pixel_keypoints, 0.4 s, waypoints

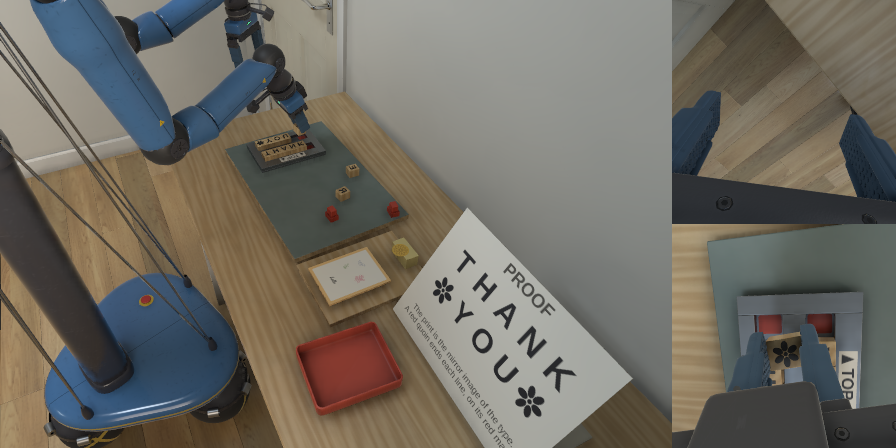R -95 -270 1319, 27 47 84, 56 64 -53, 27. L -252 -484 1436, 9 69 72, -44 67 -59, 94. Camera 817, 0 -72 -70

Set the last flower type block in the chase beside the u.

R441302516457344509460351519 L404191500
